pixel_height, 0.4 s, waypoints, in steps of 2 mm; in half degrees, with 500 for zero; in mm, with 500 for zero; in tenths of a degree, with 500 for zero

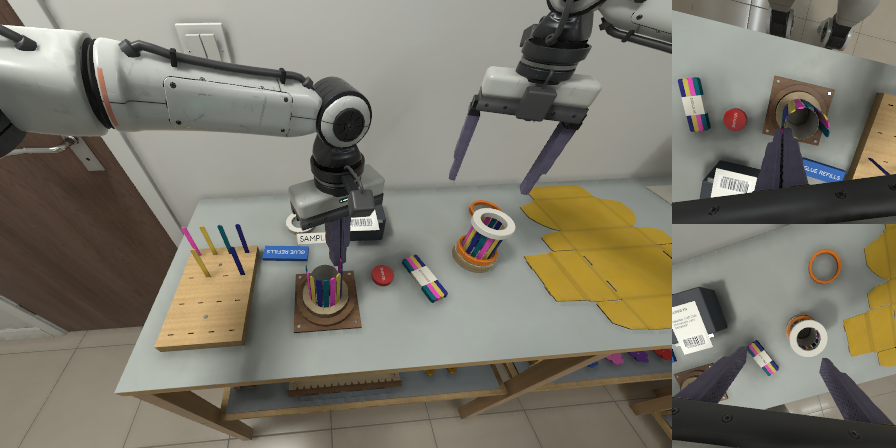R 272 274 381, 0 100 0, 93 0 -36, 108. L 3 379 289, 1 100 -1, -90 0 -44, 1. Base. Camera 1321, 0 72 70, 100 0 0

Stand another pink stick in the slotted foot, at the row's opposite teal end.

R488177524 L337255471500500500520 B500500500
